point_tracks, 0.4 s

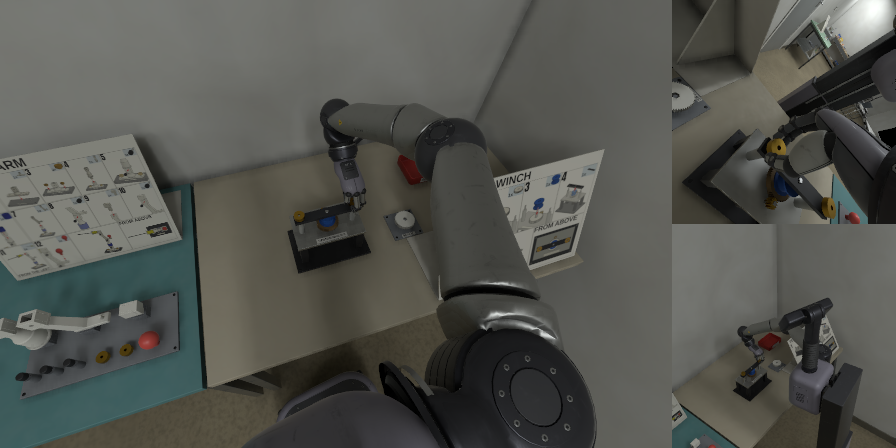R 44 -56 714, -1 54 84, 32 80 -51, 17, tips 13 24 104, 20 53 105, 5 54 104, -8 34 48. Base. Head -24 57. Camera 742, 0 -54 -84
0: (356.2, 165.6, 0.613)
1: (350.2, 194.4, 0.724)
2: (355.6, 206.0, 0.705)
3: (0.013, 0.024, 0.104)
4: (0.020, 0.053, 0.105)
5: (0.005, 0.054, 0.104)
6: (-0.008, 0.034, 0.048)
base: (0.000, 0.000, 0.000)
head: (-0.419, 1.002)

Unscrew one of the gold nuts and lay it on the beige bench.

0: (355.8, 165.4, 0.613)
1: (348.3, 199.3, 0.716)
2: (357.3, 200.5, 0.714)
3: (0.014, 0.042, 0.098)
4: (0.018, 0.043, 0.102)
5: (0.005, 0.044, 0.101)
6: (-0.008, 0.035, 0.048)
head: (-0.419, 0.999)
